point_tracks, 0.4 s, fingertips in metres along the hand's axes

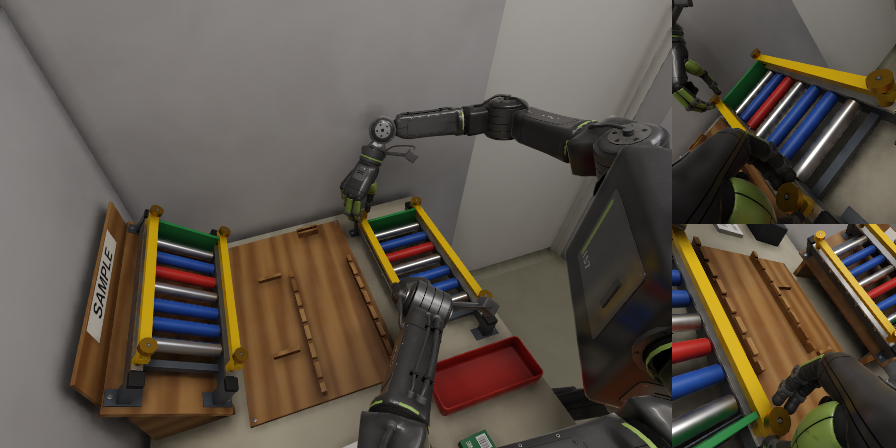R 71 -30 1009, 6 72 70, -64 56 -52, 28, tips 15 25 125, 24 68 125, 6 68 125, -10 40 66, -22 39 59. L 169 192 776, 7 71 70, -5 70 -71, 28, tips 15 -25 124, 24 -68 126, 6 -68 126, -10 -40 66, -21 -39 60. Base. Camera 782, -6 -72 -70
0: (360.8, 176.3, 0.925)
1: (366.7, 207.1, 1.022)
2: (355.9, 216.9, 0.996)
3 thumb: (0.015, 0.025, 0.125)
4 index: (0.024, 0.068, 0.125)
5 middle: (0.006, 0.068, 0.125)
6 ring: (-0.010, 0.040, 0.066)
7 little: (-0.022, 0.039, 0.059)
10: (422.0, 280.2, 0.692)
11: (417.8, 325.7, 0.758)
12: (415.3, 305.3, 0.793)
13 thumb: (0.015, -0.025, 0.124)
14 index: (0.024, -0.068, 0.126)
15 middle: (0.006, -0.068, 0.126)
16 ring: (-0.010, -0.040, 0.066)
17 little: (-0.021, -0.039, 0.060)
base: (0.000, 0.000, 0.000)

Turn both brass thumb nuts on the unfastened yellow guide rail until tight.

0: (360.8, 176.4, 0.926)
1: (366.6, 207.1, 1.022)
2: (355.8, 216.9, 0.997)
4 index: (0.023, 0.069, 0.125)
7 little: (-0.021, 0.039, 0.059)
10: (421.3, 280.2, 0.693)
11: (417.1, 325.6, 0.760)
12: (414.7, 305.4, 0.794)
14 index: (0.024, -0.068, 0.125)
17 little: (-0.022, -0.039, 0.059)
